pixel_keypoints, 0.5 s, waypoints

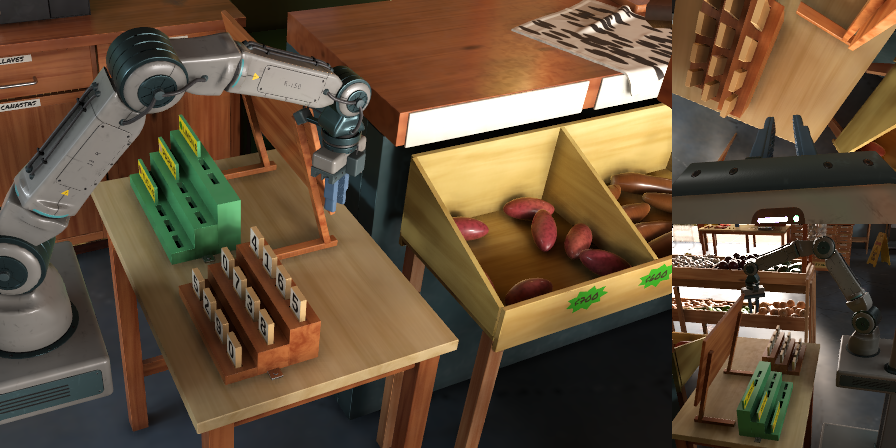R -2 -43 1492, -7 80 59, 53 -47 71, 22. Base. Camera 1103, 7 -81 -58

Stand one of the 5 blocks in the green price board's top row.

R463501473449586477470578469 B500500500
